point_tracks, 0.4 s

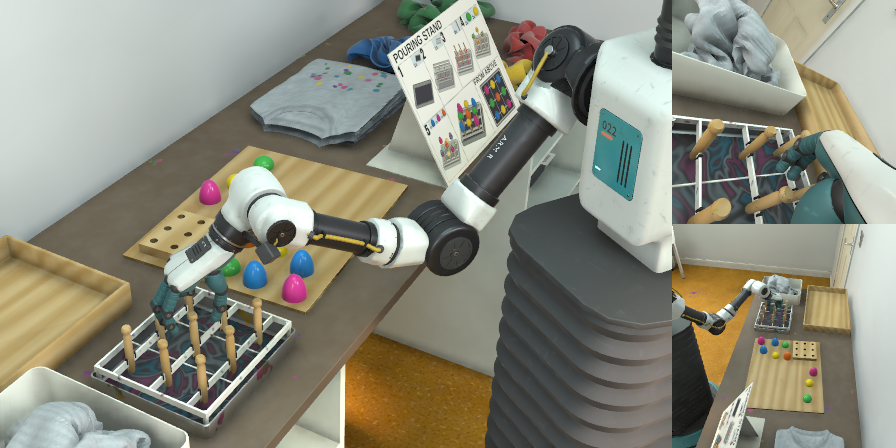R -217 145 1450, -7 82 57, -92 17 -35, 52, tips 15 13 124, 23 80 125, 6 80 125, -10 41 65, -22 39 59. Base. Camera 1025, 0 -83 -56
0: (191.4, 255.5, 1.381)
1: (215.7, 313.3, 1.463)
2: (169.7, 323.0, 1.437)
3: (0.015, 0.013, 0.124)
4: (0.023, 0.080, 0.125)
5: (0.006, 0.080, 0.125)
6: (-0.010, 0.041, 0.065)
7: (-0.022, 0.039, 0.059)
base: (0.000, 0.000, 0.000)

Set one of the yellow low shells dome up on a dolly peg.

0: (184.4, 210.0, 1.389)
1: (207.9, 268.2, 1.474)
2: (164.2, 280.9, 1.442)
5: (0.006, 0.081, 0.125)
6: (-0.010, 0.040, 0.066)
